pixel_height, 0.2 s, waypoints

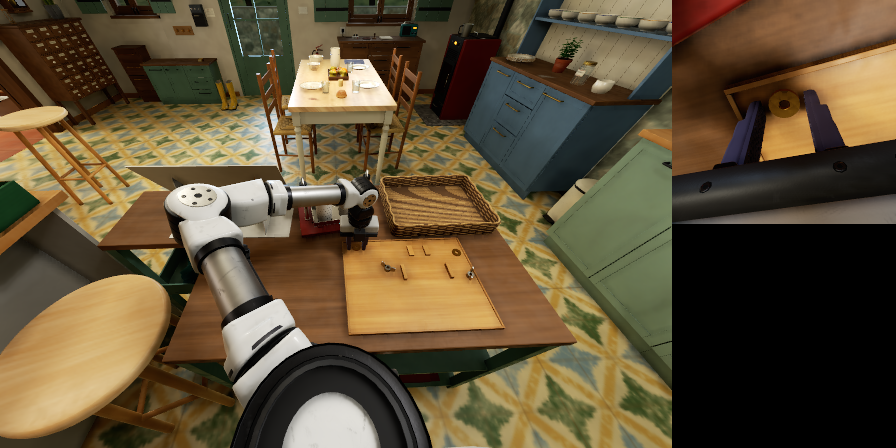R 67 588 453, -1 100 0, 100 1 -1, 38. Base. Camera 609, 0 73 68, 100 0 0

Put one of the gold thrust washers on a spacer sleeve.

R355245020 B500500500
